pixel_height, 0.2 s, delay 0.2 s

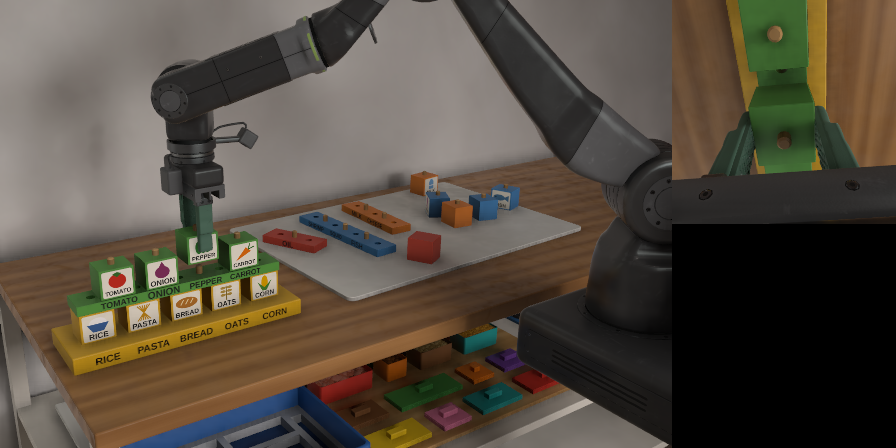R -205 399 1077, 1 100 0, 56 0 -83, 43. Base. Camera 541, 0 33 94, 100 -1 0

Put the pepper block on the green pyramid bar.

R197240136500500500490 B500500500
